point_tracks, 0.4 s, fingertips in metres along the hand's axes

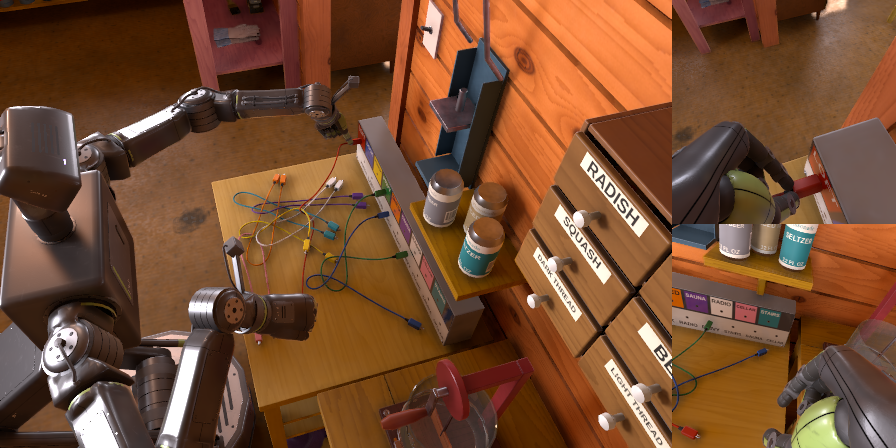R -76 163 982, -3 28 96, 100 -4 4, 12, tips 15 28 124, 15 66 125, 7 44 74, -10 40 66, -22 40 59. L 36 -235 1485, 51 63 58, 30 50 -81, 0, tips 14 -40 124, 16 -57 125, 7 -44 69, -10 -41 61, -22 -40 55. Base. Camera 1125, 1 -62 -78
0: (290.3, 302.6, 0.867)
1: (284.9, 311.9, 0.982)
2: (302.6, 311.2, 0.983)
3 thumb: (0.015, 0.028, 0.124)
4 index: (0.015, 0.066, 0.125)
5 middle: (0.007, 0.044, 0.074)
6 ring: (-0.010, 0.040, 0.066)
7 little: (-0.022, 0.040, 0.059)
10: (325.3, 105.7, 1.416)
11: (349.0, 139.9, 1.477)
12: (346.8, 137.2, 1.494)
13 thumb: (0.014, -0.040, 0.124)
14 index: (0.016, -0.057, 0.125)
15 middle: (0.007, -0.044, 0.069)
16 ring: (-0.010, -0.041, 0.061)
17 little: (-0.022, -0.040, 0.055)
base: (0.000, 0.000, 0.000)

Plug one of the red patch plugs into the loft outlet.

0: (291.0, 302.6, 0.868)
1: (285.4, 311.9, 0.982)
2: (303.1, 311.2, 0.983)
3 thumb: (0.014, 0.028, 0.125)
5 middle: (0.007, 0.043, 0.073)
10: (326.5, 106.1, 1.416)
11: (350.7, 140.2, 1.476)
12: (348.5, 137.5, 1.493)
13 thumb: (0.015, -0.040, 0.123)
14 index: (0.017, -0.053, 0.124)
15 middle: (0.006, -0.044, 0.070)
16 ring: (-0.010, -0.040, 0.062)
17 little: (-0.021, -0.040, 0.057)
